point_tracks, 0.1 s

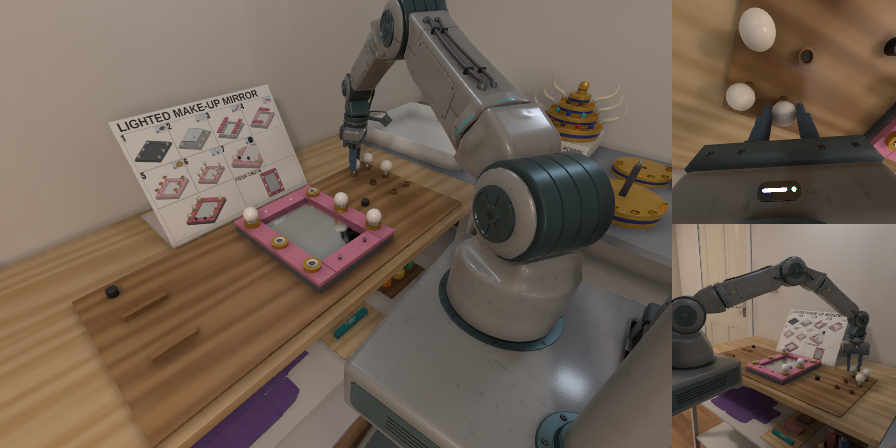R 56 -184 1074, -1 81 59, -27 56 -78, 34. Base. Camera 534, 0 -81 -59
0: (355.1, 123.9, 1.003)
1: (355.5, 158.7, 1.094)
2: (351.4, 166.2, 1.053)
base: (0.000, 0.000, 0.000)

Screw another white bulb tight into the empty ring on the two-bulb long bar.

0: (354.8, 110.4, 0.977)
1: (353.9, 147.1, 1.068)
2: (352.8, 154.3, 1.027)
